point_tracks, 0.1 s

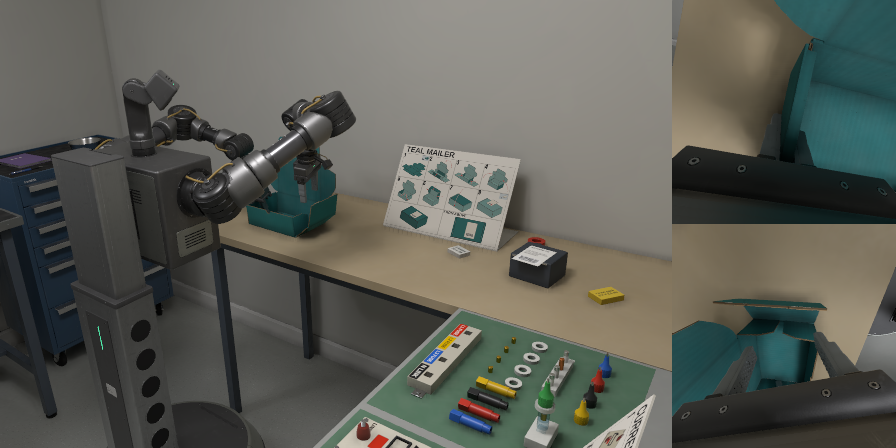R -90 -104 1920, 3 83 56, -40 52 -75, 76. L -266 -47 2147, 28 73 62, 78 20 -59, 10. Base. Camera 1607, -3 -93 -37
0: (306.2, 160.0, 1.853)
1: (314.3, 185.2, 1.956)
2: (301.8, 198.9, 1.884)
10: (252.0, 185.8, 2.073)
11: (266.7, 211.3, 2.139)
12: (261.1, 209.8, 2.156)
base: (0.000, 0.000, 0.000)

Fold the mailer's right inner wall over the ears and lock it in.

0: (316.5, 158.3, 1.834)
1: (317.8, 182.7, 1.940)
2: (313.7, 196.9, 1.871)
10: (251.9, 188.4, 2.076)
11: (267.2, 212.9, 2.145)
12: (262.0, 211.5, 2.161)
